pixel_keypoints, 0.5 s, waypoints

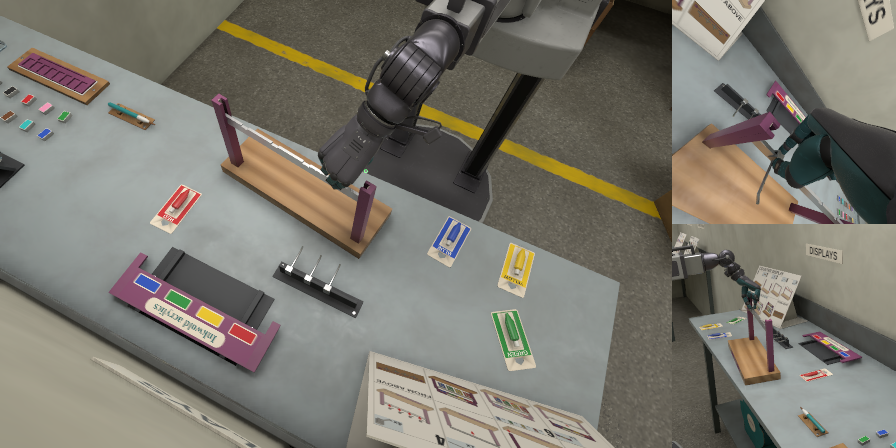R 8 -83 732, -23 19 95, -59 76 -29, 0, tips 15 40 122, 16 62 122, 7 33 70, -8 29 65, -16 31 56. Base. Camera 820, 5 -46 -89

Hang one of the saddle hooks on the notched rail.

R522402514508428513499443511t502510496i501493499m500500500r500500499l500500501 B500500500
